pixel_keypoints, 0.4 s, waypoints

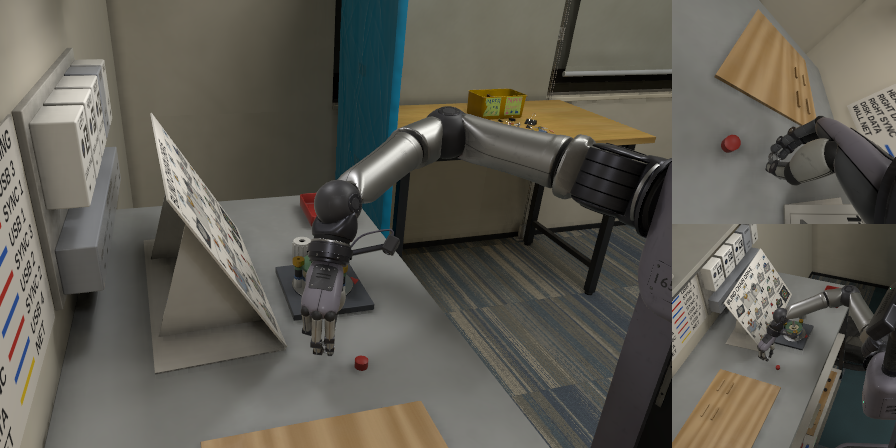R -13 171 806, -4 90 43, -23 41 -88, 10, tips 12 27 105, 20 49 106, 5 50 105, -8 34 48. Base. Camera 546, 4 -90 -43

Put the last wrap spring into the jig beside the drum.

R493526479492633475488645486t501514496i499493497m500494497r500501498 B500500500
